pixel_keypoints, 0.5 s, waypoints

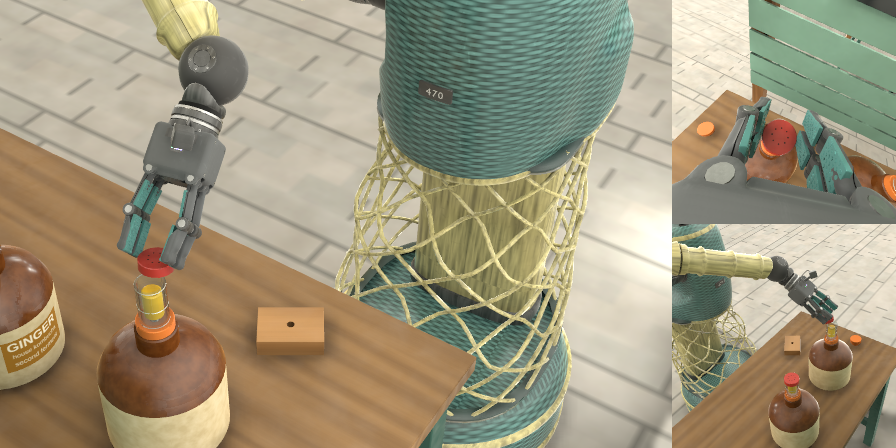R -220 27 1283, -29 94 -16, -93 -25 26, 45. Camera 1970, 2 -74 -67

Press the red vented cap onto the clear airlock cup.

R344417498332563498292546496
